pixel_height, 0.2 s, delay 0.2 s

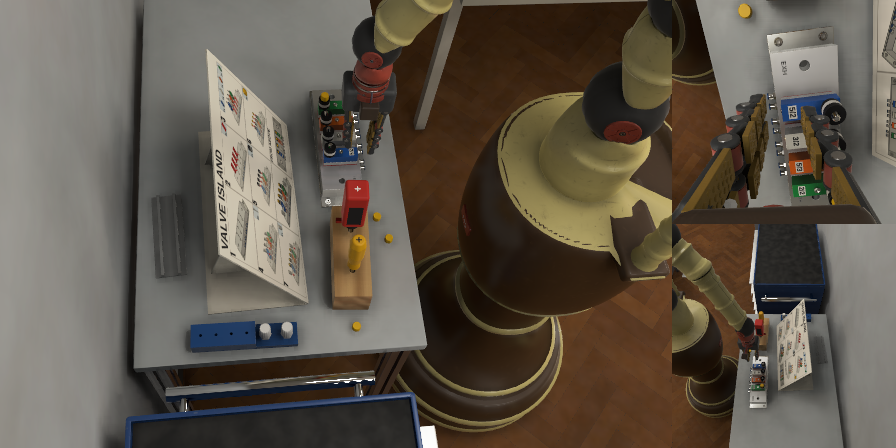R 126 1137 779, 0 100 0, -100 0 -2, 31. Base. Camera 1280, 6 89 46, 100 -7 0

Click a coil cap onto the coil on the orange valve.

R376184092499505500500 B500500500
